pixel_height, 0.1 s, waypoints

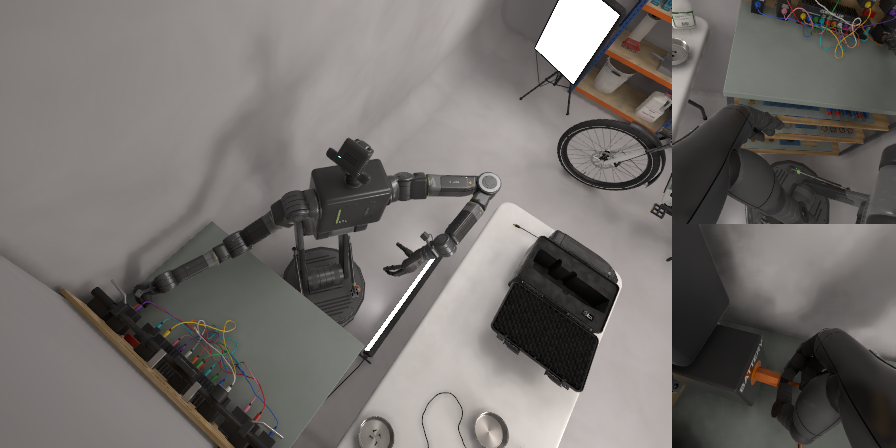R -591 1695 494, -22 83 -51, -76 18 62, 0, tips 18 40 104, 19 52 106, 6 45 63, -10 43 56, -22 42 51. L 422 1462 664, -57 66 48, 43 -27 86, 96, tips 15 12 123, 21 -106 124, 4 -106 125, -13 -107 122, -28 -104 102. Base. Camera 1720, 11 87 48, 99 -13 0

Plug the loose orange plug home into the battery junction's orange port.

R139305027500499500500t501509496i502489495m500499501r500500500l501499501 L392256258500500499500 B500500500
